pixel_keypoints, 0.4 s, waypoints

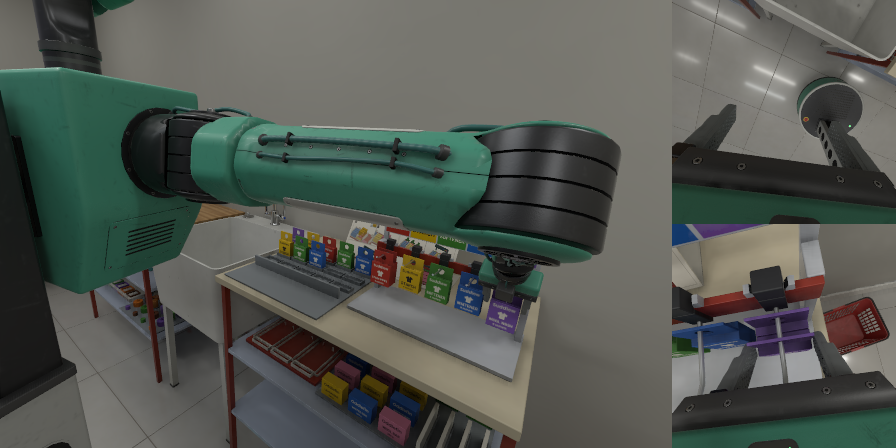R 395 182 706, 29 68 67, 79 22 -57, 67. L -755 -229 1020, -5 96 27, 92 15 -35, 110. Base. Camera 481, 6 -96 -28

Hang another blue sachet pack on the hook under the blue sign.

R664538448637578459683599449 L270341499289399499264395499 B500500500
